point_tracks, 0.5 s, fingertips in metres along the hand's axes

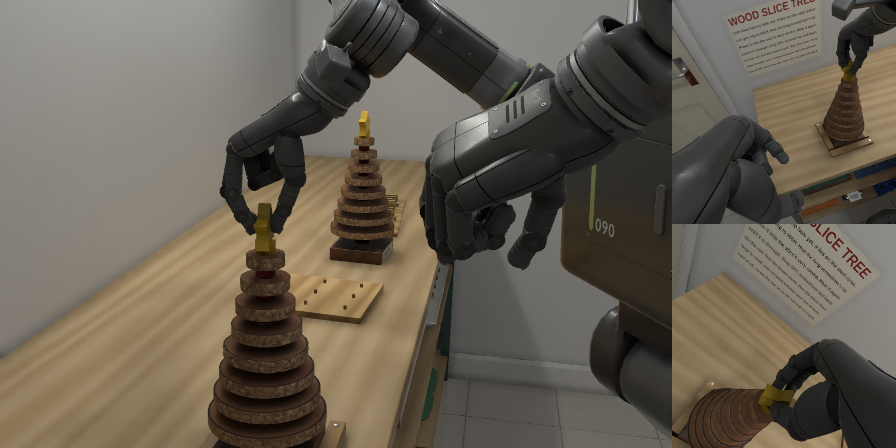R -74 -3 793, -2 96 28, -98 -6 16, 8, tips 15 36 124, 23 59 125, 6 60 124, -10 42 56, -22 42 51. L 102 17 526, 6 77 64, 99 5 -15, 20, tips 15 -22 124, 15 -71 126, 7 -43 74, -10 -40 66, -22 -39 60. Base. Camera 432, 1 -96 -27
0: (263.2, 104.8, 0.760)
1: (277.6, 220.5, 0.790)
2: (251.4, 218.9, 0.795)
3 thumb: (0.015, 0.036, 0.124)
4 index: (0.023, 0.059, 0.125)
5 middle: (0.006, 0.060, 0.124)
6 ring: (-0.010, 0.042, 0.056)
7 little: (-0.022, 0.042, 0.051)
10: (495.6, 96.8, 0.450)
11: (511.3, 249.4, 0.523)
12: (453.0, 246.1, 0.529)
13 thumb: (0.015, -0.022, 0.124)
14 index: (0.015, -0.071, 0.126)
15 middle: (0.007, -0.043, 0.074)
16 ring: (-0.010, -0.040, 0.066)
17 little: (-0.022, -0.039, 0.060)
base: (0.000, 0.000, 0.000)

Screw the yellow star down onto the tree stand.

0: (262.3, 105.0, 0.759)
1: (267.1, 222.4, 0.783)
2: (260.9, 217.6, 0.801)
3 thumb: (0.018, 0.061, 0.112)
4 index: (0.021, 0.047, 0.120)
5 middle: (0.005, 0.049, 0.119)
6 ring: (-0.011, 0.042, 0.057)
7 little: (-0.021, 0.041, 0.052)
10: (494.7, 96.5, 0.450)
11: (510.5, 249.2, 0.523)
12: (452.3, 245.9, 0.529)
